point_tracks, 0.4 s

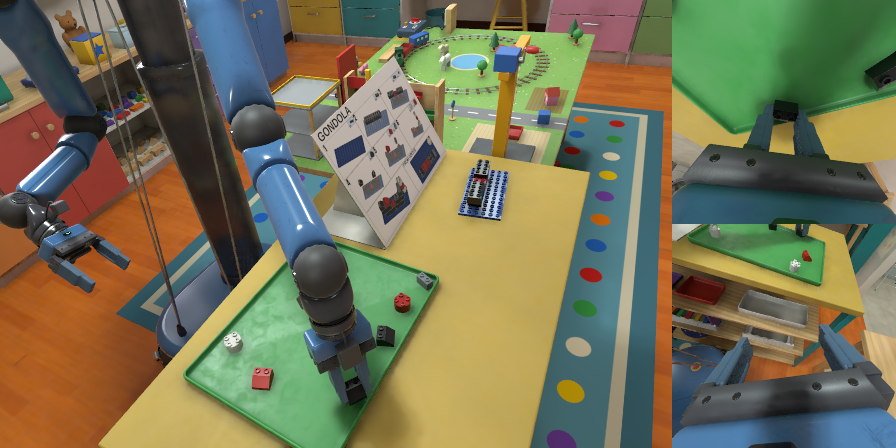R -475 101 940, 82 58 0, -25 34 -91, 94. L 27 261 733, 22 87 43, 90 -35 25, 31. Base. Camera 709, -12 -76 -64
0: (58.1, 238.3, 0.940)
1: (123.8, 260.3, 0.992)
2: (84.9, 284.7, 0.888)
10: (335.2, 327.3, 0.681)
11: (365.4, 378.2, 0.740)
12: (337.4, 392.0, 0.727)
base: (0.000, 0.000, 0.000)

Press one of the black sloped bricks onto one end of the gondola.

0: (58.1, 238.2, 0.941)
1: (123.8, 260.2, 0.992)
2: (84.9, 284.6, 0.889)
10: (377.1, 291.0, 0.667)
11: (396.7, 350.0, 0.721)
12: (384.7, 354.9, 0.717)
